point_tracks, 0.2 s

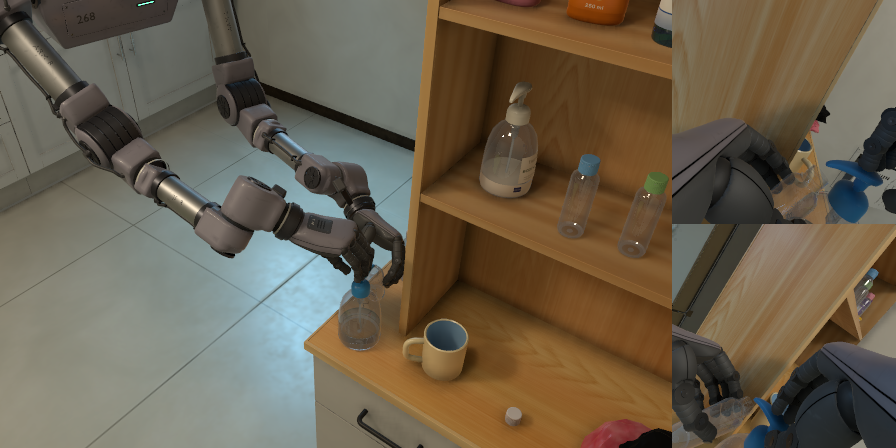R 31 74 1123, 38 74 56, 92 -22 -34, 15, tips 15 32 124, 22 61 125, 5 62 126, -12 62 122, -31 63 109. L 74 99 1199, -22 91 -35, -96 -15 22, 33, tips 15 -21 124, 22 -69 125, 5 -69 125, -13 -68 122, -32 -65 110. Base. Camera 1837, 0 -78 -63
0: (326.2, 214.6, 1.055)
1: (343.5, 267.1, 1.128)
2: (361.6, 263.3, 1.117)
3: (0.015, 0.032, 0.124)
4: (0.022, 0.061, 0.125)
5: (0.005, 0.062, 0.126)
6: (-0.012, 0.062, 0.122)
7: (-0.031, 0.063, 0.109)
10: (386.6, 217.6, 1.241)
11: (360.9, 273.1, 1.205)
12: (388.1, 277.7, 1.193)
13: (0.015, -0.021, 0.124)
14: (0.022, -0.069, 0.125)
15: (0.005, -0.069, 0.125)
16: (-0.013, -0.068, 0.122)
17: (-0.032, -0.065, 0.110)
base: (0.000, 0.000, 0.000)

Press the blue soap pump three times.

0: (326.3, 214.2, 1.054)
1: (342.3, 266.5, 1.129)
2: (360.7, 263.0, 1.117)
5: (0.005, 0.062, 0.128)
10: (386.2, 217.6, 1.241)
11: (364.2, 273.7, 1.204)
12: (383.8, 277.1, 1.196)
13: (0.015, -0.033, 0.122)
14: (0.023, -0.064, 0.124)
15: (0.005, -0.064, 0.123)
16: (-0.013, -0.065, 0.121)
17: (-0.032, -0.066, 0.110)
